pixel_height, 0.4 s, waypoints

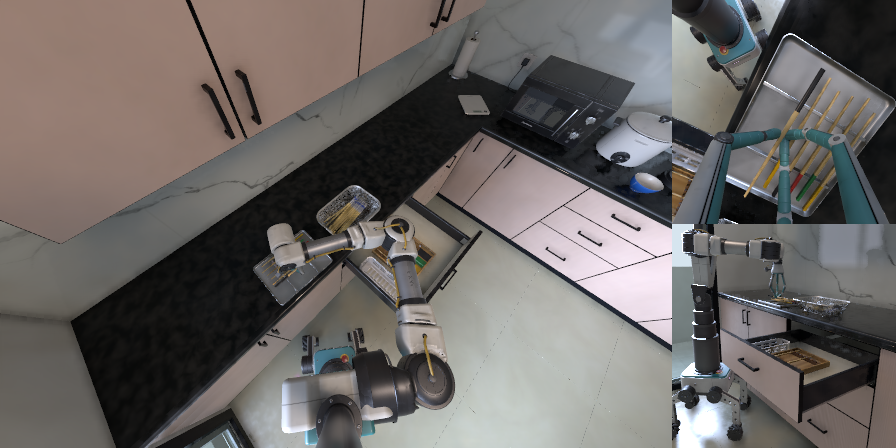R -172 922 312, 0 100 0, -68 0 73, 4, tips 0 -11 199, 6 4 198, -6 4 198. Base. Camera 1161, 0 87 50, 100 0 0

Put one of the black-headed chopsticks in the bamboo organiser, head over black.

R311257299500477500496t500507498i499495499m501495499 B500500500
